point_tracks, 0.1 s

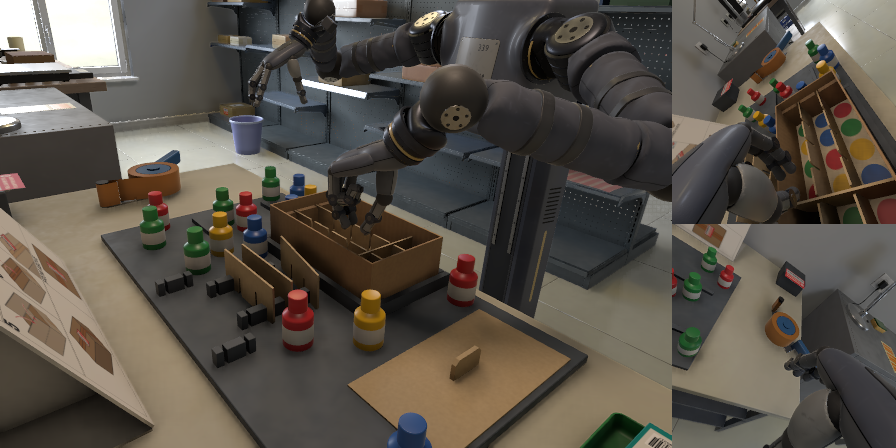R -132 -292 1119, -3 91 41, -91 15 -38, 96, tips 15 -12 123, 21 106 124, 4 106 125, -13 107 122, -28 104 102. L 31 -4 667, -13 89 43, 78 36 -51, 13, tips 15 -33 124, 23 -61 125, 6 -61 125, -9 -41 62, -22 -39 57. Base. Camera 386, 3 -91 -41
0: (278.1, 45.2, 1.070)
1: (302.3, 98.2, 1.142)
2: (255.3, 100.4, 1.097)
3: (0.015, -0.012, 0.123)
4: (0.021, 0.106, 0.124)
5: (0.004, 0.106, 0.125)
6: (-0.013, 0.107, 0.122)
7: (-0.028, 0.104, 0.102)
10: (370.8, 137.3, 0.615)
11: (366.5, 224.6, 0.658)
12: (347.5, 216.1, 0.675)
13: (0.015, -0.033, 0.124)
14: (0.023, -0.061, 0.125)
15: (0.006, -0.061, 0.125)
16: (-0.009, -0.041, 0.062)
17: (-0.022, -0.039, 0.057)
base: (0.000, 0.000, 0.000)

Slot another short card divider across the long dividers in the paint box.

0: (278.1, 45.2, 1.070)
1: (302.3, 98.2, 1.142)
2: (255.3, 100.5, 1.097)
10: (356.8, 137.1, 0.612)
11: (354.0, 224.6, 0.655)
12: (333.1, 217.3, 0.668)
16: (-0.010, -0.041, 0.064)
17: (-0.022, -0.039, 0.059)
